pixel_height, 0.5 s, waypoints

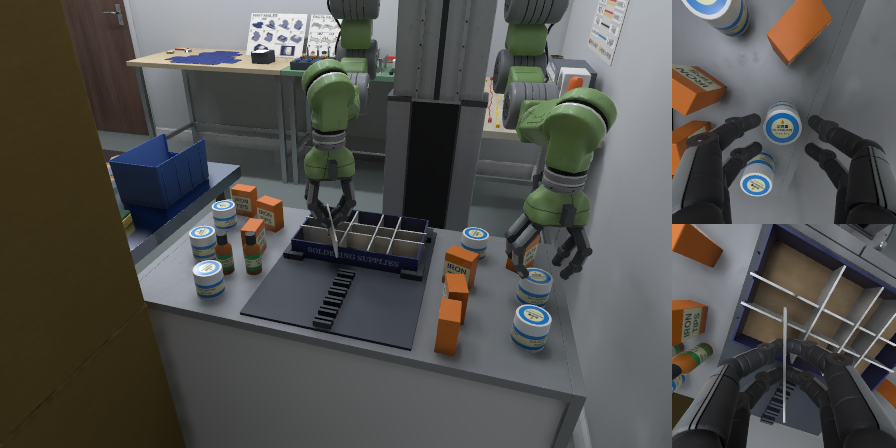R -14 433 786, 0 100 0, 99 0 16, 0, tips 19 -5 146, 18 8 146, -18 7 145, -18 -6 146. L 350 448 638, 0 100 0, 100 0 -4, 52, tips 18 34 146, 18 -34 146, -18 -34 146, -18 34 147. Base. Camera 522, 0 50 87, 100 1 0

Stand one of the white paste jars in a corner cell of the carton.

R333200088503552499500t500519489i500473484m500474485r500526484 L540264074500500500501i500500500m500500500r500500500 B500500500
